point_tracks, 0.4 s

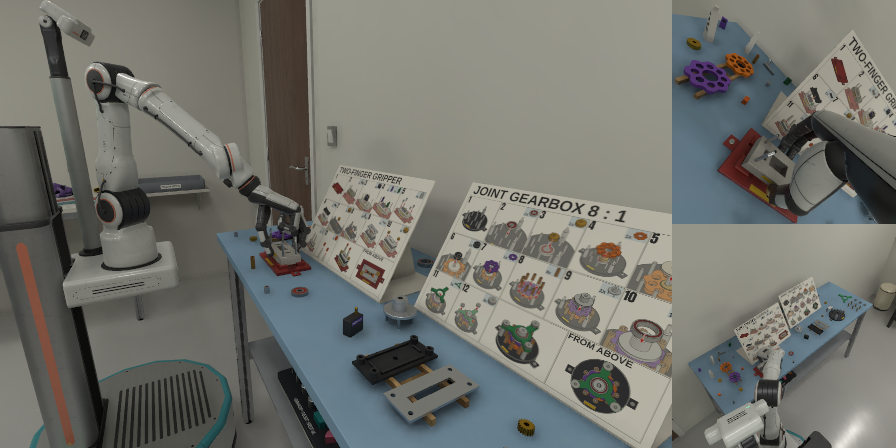R -155 71 1048, 8 99 12, 90 -13 42, 53, tips 22 29 176, 34 103 178, 9 104 178, -14 61 79, -31 60 72. Base. Camera 387, -1 -96 -26
0: (277.8, 206.3, 1.035)
1: (269.9, 249.2, 1.033)
2: (293.8, 245.3, 1.064)
3: (0.022, 0.029, 0.176)
4: (0.034, 0.103, 0.178)
5: (0.009, 0.104, 0.178)
6: (-0.014, 0.061, 0.079)
7: (-0.031, 0.060, 0.072)
base: (0.000, 0.000, 0.000)

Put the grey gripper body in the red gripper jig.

0: (277.8, 208.1, 1.036)
1: (272.5, 250.5, 1.038)
2: (291.3, 247.4, 1.062)
3: (0.023, 0.044, 0.174)
4: (0.033, 0.095, 0.177)
5: (0.009, 0.096, 0.176)
